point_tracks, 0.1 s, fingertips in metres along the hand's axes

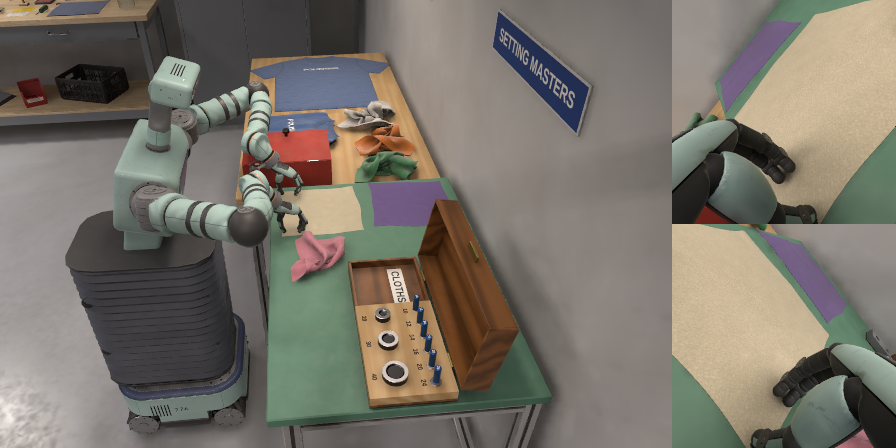R -135 14 1621, 2 80 60, 98 -13 15, 32, tips 13 17 104, 18 62 105, 4 62 105. L -158 -107 1784, 2 80 60, -100 1 2, 32, tips 13 -17 104, 18 -62 105, 3 -61 105. Base. Camera 1847, -2 -80 -60
0: (288.1, 195.1, 1.549)
1: (282.3, 228.9, 1.617)
2: (299.2, 226.6, 1.625)
3 thumb: (0.013, 0.017, 0.104)
4 index: (0.018, 0.062, 0.105)
5 middle: (0.004, 0.062, 0.105)
10: (285.5, 159.9, 1.712)
11: (280.3, 191.1, 1.784)
12: (295.8, 191.0, 1.783)
13 thumb: (0.013, -0.017, 0.104)
14 index: (0.018, -0.062, 0.105)
15 middle: (0.003, -0.061, 0.105)
base: (0.000, 0.000, 0.000)

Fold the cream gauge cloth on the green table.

0: (288.1, 195.9, 1.550)
1: (282.2, 229.7, 1.618)
2: (299.3, 227.4, 1.626)
10: (285.6, 160.2, 1.713)
11: (280.3, 191.3, 1.786)
12: (295.9, 191.2, 1.785)
13 thumb: (0.013, -0.016, 0.104)
14 index: (0.018, -0.061, 0.105)
